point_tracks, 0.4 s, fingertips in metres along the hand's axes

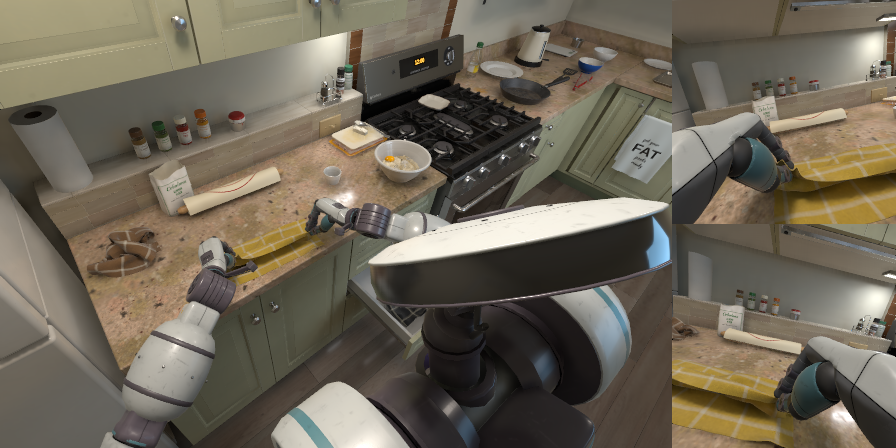R -77 14 1134, -53 53 67, -41 -84 35, 0, tips 19 49 154, 30 62 155, 6 62 155. L -310 102 1029, 9 23 97, 60 76 -24, 0, tips 23 -55 153, 32 -68 156, 6 -58 154. Base. Camera 1796, 4 -71 -71
0: (330.3, 206.4, 1.054)
1: (312.2, 229.9, 1.130)
2: (309.8, 224.6, 1.137)
3 thumb: (0.019, 0.049, 0.154)
4 index: (0.030, 0.062, 0.155)
5 middle: (0.006, 0.062, 0.155)
10: (211.2, 251.5, 0.913)
11: (230.8, 260.5, 1.027)
12: (227.2, 255.1, 1.032)
13 thumb: (0.023, -0.055, 0.153)
14 index: (0.032, -0.068, 0.156)
15 middle: (0.006, -0.058, 0.154)
base: (0.000, 0.000, 0.000)

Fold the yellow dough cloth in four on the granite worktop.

0: (331.1, 208.8, 1.055)
1: (312.8, 231.7, 1.132)
2: (310.4, 226.3, 1.139)
3 thumb: (0.026, 0.086, 0.137)
4 index: (0.028, 0.038, 0.143)
5 middle: (0.007, 0.050, 0.148)
10: (212.6, 253.7, 0.915)
11: (231.8, 262.3, 1.029)
12: (228.2, 256.9, 1.033)
13 thumb: (0.026, -0.087, 0.136)
14 index: (0.028, -0.042, 0.144)
15 middle: (0.007, -0.048, 0.148)
